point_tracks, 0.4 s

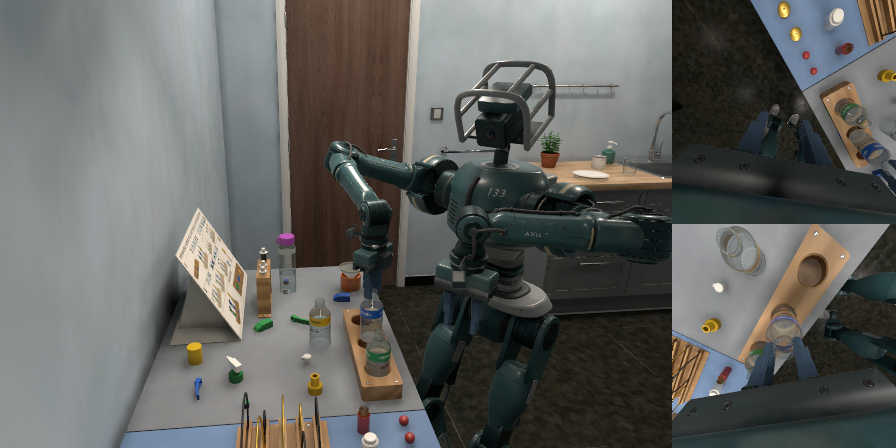R 92 170 1222, -1 94 33, 62 -25 74, 26. L 251 198 970, -1 94 33, -78 -21 58, 44. Base. Camera 753, 1 -94 -33
0: (372.8, 246.3, 1.183)
1: (366.1, 293.7, 1.205)
2: (376.3, 287.2, 1.239)
10: (466.2, 267.3, 0.930)
11: (445.5, 316.7, 0.989)
12: (475.4, 327.4, 0.951)
base: (0.000, 0.000, 0.000)

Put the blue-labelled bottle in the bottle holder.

0: (371.0, 250.1, 1.190)
1: (365.0, 296.7, 1.214)
2: (373.9, 291.0, 1.244)
10: (466.0, 267.2, 0.931)
11: (445.3, 316.6, 0.989)
12: (475.3, 327.3, 0.952)
